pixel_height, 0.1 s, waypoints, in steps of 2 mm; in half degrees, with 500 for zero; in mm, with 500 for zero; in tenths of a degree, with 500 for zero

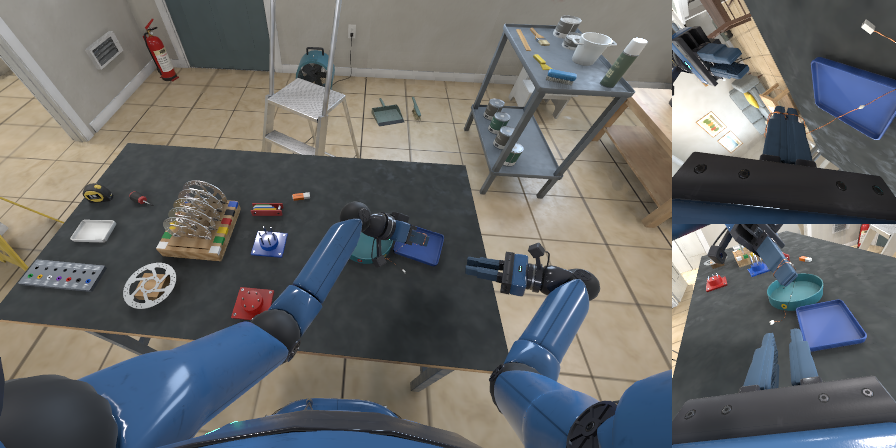R 356 697 374, -87 31 39, 41 0 91, 18. L 235 679 444, 85 53 6, -44 64 63, 2. Base. Camera 1611, 0 81 59, 100 0 0

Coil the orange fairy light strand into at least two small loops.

R470265457500499499500 L419240463530519502498 B500500500
